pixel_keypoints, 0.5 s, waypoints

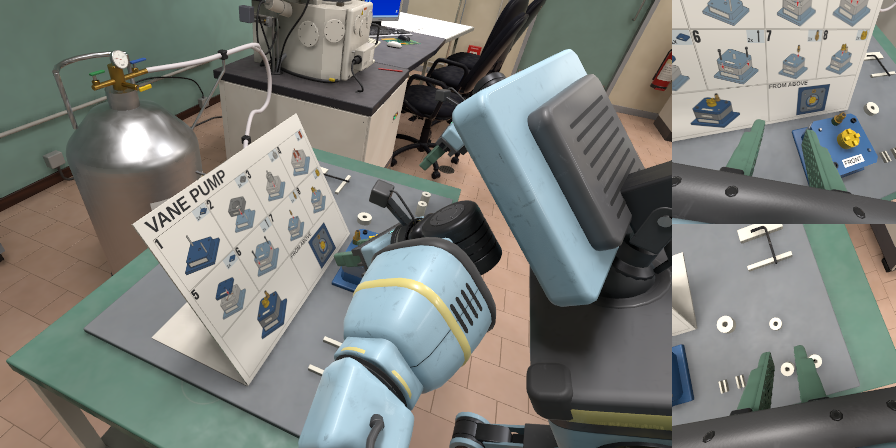R 221 -151 915, -49 52 69, 46 -52 72, 23. L 28 46 609, -56 13 82, 74 -37 56, 42. Base. Camera 588, 9 -78 -62

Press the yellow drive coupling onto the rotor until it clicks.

R626354500587411500592401500 L562540465527536475498560477 B500500500
